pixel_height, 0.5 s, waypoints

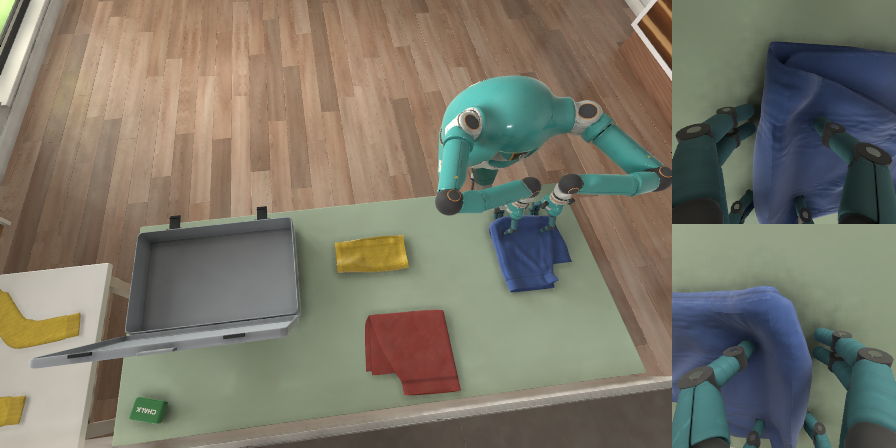R 682 1246 570, 2 99 -15, -13 15 98, 65, tips 0 -41 146, 12 40 146, -12 41 146. L 831 1246 582, 3 99 -16, 13 -16 -98, 65, tips 0 42 145, 12 -40 147, -12 -40 147. Base. Camera 1269, 0 91 42, 100 0 0

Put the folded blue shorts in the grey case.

R502223020499500500464t500514498i500489499m500489500 L538221020499500500465t500486498i500511499m500511499 B500500500
